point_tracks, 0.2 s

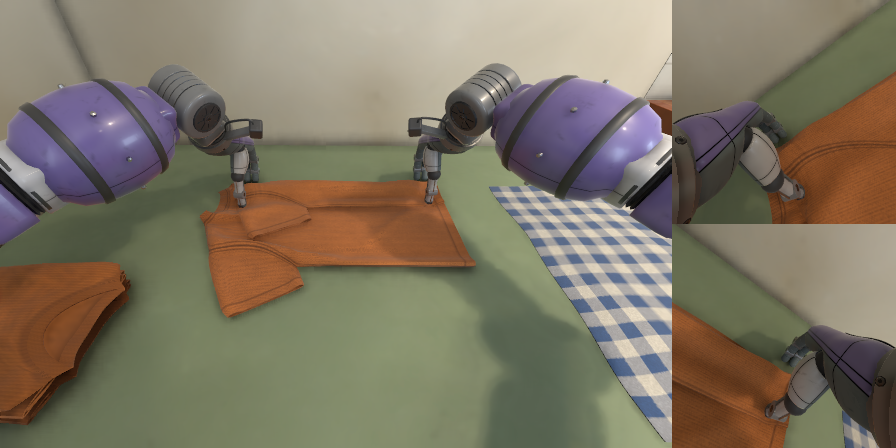R 175 -77 597, 0 77 64, 1 -64 77, 67, tips 15 5 125, 21 87 125, 4 88 125, -13 88 121. L -173 -73 592, 0 77 64, -1 64 -77, 73, tips 15 0 124, 21 -88 125, 4 -87 125, -13 -88 122. Base. Head 0 39. Camera 1132, 0 -78 -63
0: (436.6, 124.6, 0.520)
1: (428.4, 196.5, 0.563)
2: (418.7, 172.4, 0.630)
3: (0.015, 0.005, 0.125)
4: (0.021, 0.087, 0.125)
5: (0.004, 0.088, 0.125)
6: (-0.013, 0.088, 0.121)
10: (233.4, 126.1, 0.515)
11: (241.0, 199.4, 0.556)
12: (252.0, 173.5, 0.628)
13: (0.015, 0.000, 0.124)
14: (0.021, -0.088, 0.125)
15: (0.004, -0.087, 0.125)
16: (-0.013, -0.088, 0.122)
base: (0.000, 0.000, 0.000)
head: (-0.002, 0.680)

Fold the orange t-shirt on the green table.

0: (436.2, 126.3, 0.521)
1: (428.2, 197.9, 0.565)
2: (418.5, 173.5, 0.632)
4: (0.021, 0.088, 0.125)
10: (233.7, 127.0, 0.516)
11: (241.5, 199.6, 0.559)
12: (252.1, 174.4, 0.627)
13: (0.016, -0.004, 0.124)
